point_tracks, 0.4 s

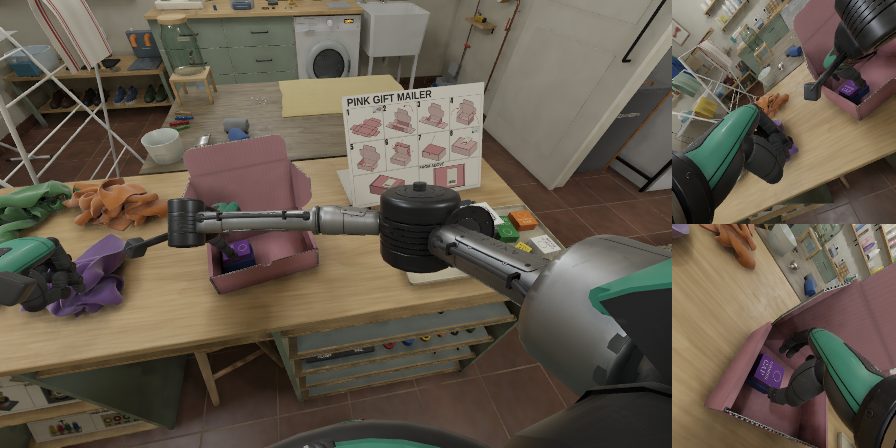R -235 39 633, 18 57 80, -34 -73 59, 59, tips 14 10 124, 24 83 126, 7 84 126, -10 40 66, -22 40 59. L -391 94 423, -3 57 82, 17 81 -56, 0, tips 21 -44 80, 17 -47 124, 6 -44 75, -10 -40 66, -23 -39 60. Base. Head -19 46. Camera 573, 1 -68 -73
0: (200.8, 207.7, 0.537)
1: (232.7, 254.4, 0.610)
2: (228.7, 227.6, 0.657)
3: (0.014, 0.010, 0.124)
4: (0.024, 0.083, 0.126)
5: (0.007, 0.084, 0.126)
6: (-0.010, 0.040, 0.066)
7: (-0.022, 0.040, 0.059)
10: (-0.7, 244.9, 0.325)
11: (72.7, 291.8, 0.418)
12: (77.3, 279.4, 0.429)
13: (0.021, -0.044, 0.080)
14: (0.017, -0.047, 0.124)
15: (0.006, -0.044, 0.075)
16: (-0.010, -0.040, 0.066)
17: (-0.023, -0.039, 0.060)
base: (0.000, 0.000, 0.000)
head: (-0.328, 0.798)

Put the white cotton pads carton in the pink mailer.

0: (224.5, 196.8, 0.479)
1: (257.2, 250.5, 0.550)
2: (251.1, 221.4, 0.598)
3: (0.014, 0.009, 0.124)
4: (0.024, 0.084, 0.126)
7: (-0.021, 0.039, 0.060)
10: (-0.5, 245.0, 0.325)
11: (72.8, 291.9, 0.417)
12: (77.5, 279.5, 0.429)
14: (0.017, -0.048, 0.125)
16: (-0.010, -0.040, 0.067)
head: (-0.327, 0.798)
